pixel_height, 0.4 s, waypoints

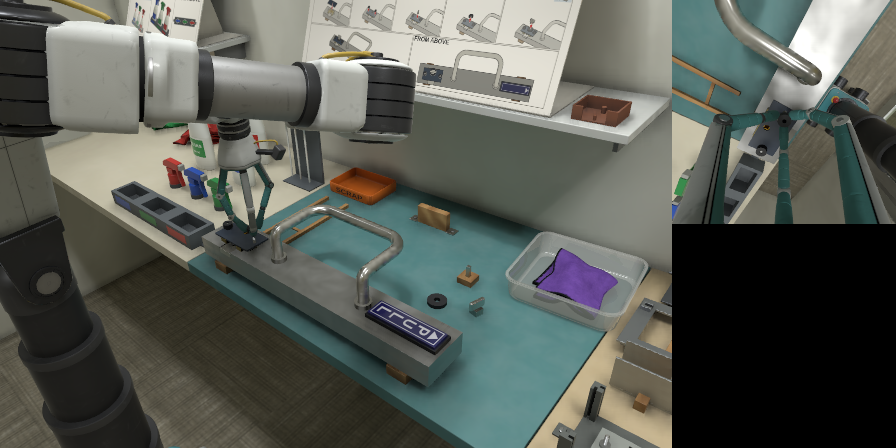R -215 559 922, 0 100 0, -69 0 -73, 16, tips 0 -14 199, 12 8 199, -12 7 200. Base. Camera 672, -4 52 85, 100 8 0

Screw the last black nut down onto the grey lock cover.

R252230103500500500485t500511497i483491493m520490492 B500500500
